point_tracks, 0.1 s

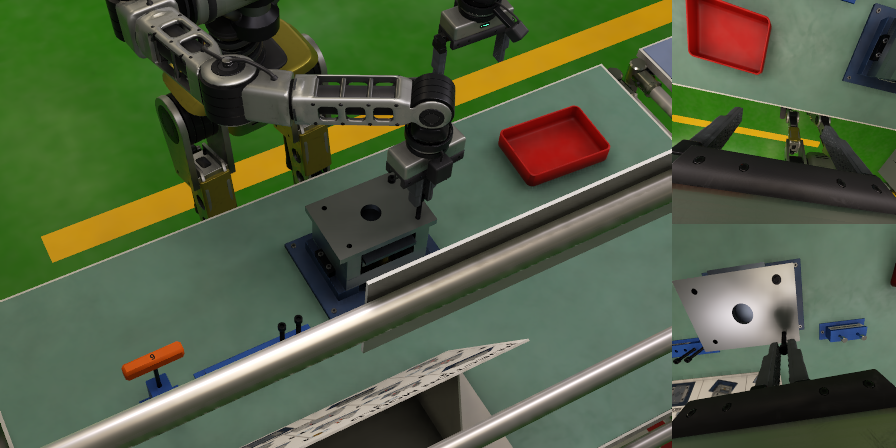R 131 -45 1621, -2 60 80, 83 -44 35, 12. L 224 -269 1766, -2 61 80, -89 36 -29, 110. Base. Camera 2374, 2 -60 -80
0: (426.2, 142.2, 1.525)
1: (411.4, 198.1, 1.615)
2: (427.9, 189.4, 1.626)
10: (476.9, 8.6, 1.671)
11: (434.6, 75.4, 1.747)
12: (500.2, 51.4, 1.785)
base: (0.000, 0.000, 0.000)

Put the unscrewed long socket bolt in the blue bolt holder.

0: (427.8, 130.0, 1.504)
1: (414.7, 183.8, 1.599)
2: (427.5, 182.3, 1.601)
10: (476.9, 8.4, 1.671)
11: (434.6, 75.2, 1.747)
12: (500.2, 51.2, 1.785)
